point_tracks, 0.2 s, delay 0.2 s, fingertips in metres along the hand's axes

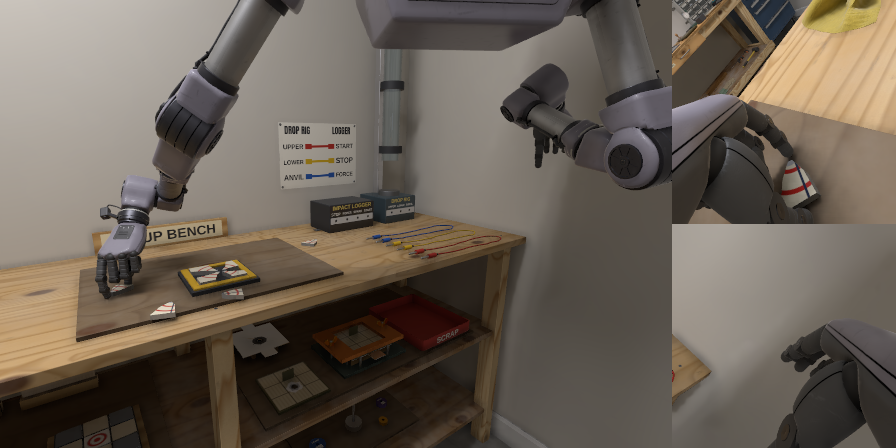R 552 -179 949, 18 88 43, 65 -44 62, 96, tips 15 -12 123, 26 105 124, 5 106 125, -16 106 122, -40 102 103. L -477 137 792, 0 98 21, -4 -21 98, 33, tips 15 -13 125, 23 -80 126, 5 -43 74, -11 -40 66, -27 -38 59. Base. Camera 338, 0 -97 -23
0: (547.3, 108.6, 0.897)
1: (537.5, 162.3, 0.913)
2: (550.2, 148.2, 0.985)
3 thumb: (0.015, -0.012, 0.123)
4 index: (0.026, 0.105, 0.124)
5 middle: (0.005, 0.106, 0.125)
6 ring: (-0.016, 0.106, 0.122)
7 little: (-0.040, 0.102, 0.103)
10: (111.4, 232.3, 0.767)
11: (125.1, 280.9, 0.818)
12: (111.9, 290.0, 0.766)
13 thumb: (0.015, -0.013, 0.125)
14 index: (0.023, -0.080, 0.126)
15 middle: (0.005, -0.043, 0.074)
16 ring: (-0.011, -0.040, 0.066)
17 little: (-0.027, -0.038, 0.059)
base: (0.000, 0.000, 0.000)

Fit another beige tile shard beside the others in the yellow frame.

0: (547.2, 108.7, 0.897)
1: (537.4, 162.4, 0.913)
2: (550.2, 148.3, 0.985)
10: (111.6, 232.2, 0.767)
11: (124.4, 281.3, 0.815)
12: (112.8, 289.3, 0.770)
13 thumb: (0.015, -0.018, 0.125)
14 index: (0.023, -0.074, 0.126)
16 ring: (-0.012, -0.040, 0.066)
